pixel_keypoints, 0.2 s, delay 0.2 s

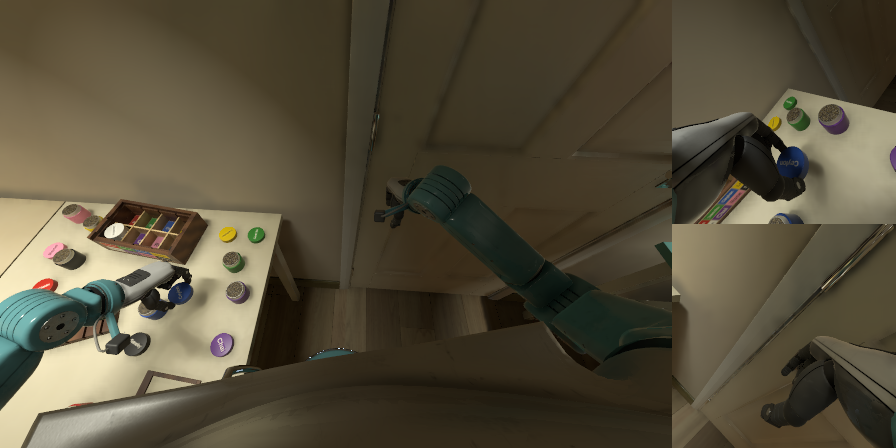R 137 -29 587, 0 53 85, -6 -84 53, 33, tips 16 14 124, 15 79 125, 6 44 74. L -358 154 541, 0 54 84, -31 80 -51, 27, tips 15 -17 124, 15 -75 125, 6 -44 68. Base. Head -9 57. Camera 620, 0 -54 -84

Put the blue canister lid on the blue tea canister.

R566431500556493503552470496t500500500i500500500m500500500 L251578433295617452305595441t501483497i502518496m500500496
